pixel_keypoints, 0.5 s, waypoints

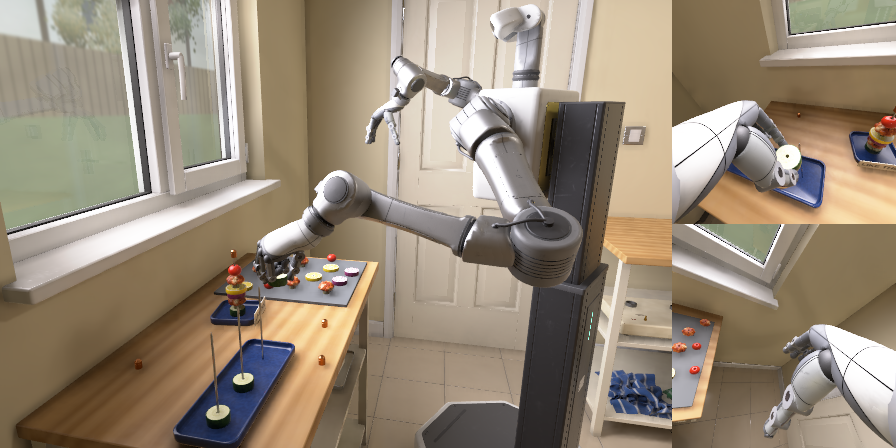R 165 -297 1541, 1 97 26, -73 -17 67, 104, tips 9 -10 133, 25 112 135, 7 113 135, -11 113 131. L -123 107 878, -17 78 60, 91 -11 40, 23, tips 14 -20 134, 16 -71 135, 7 -47 71, -11 -45 63. Base. Camera 536, -1 -97 -26

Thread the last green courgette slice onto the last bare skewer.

R545323500 L433508510435574506422577512t500494499i501505499m500500502r500500501 B500500500
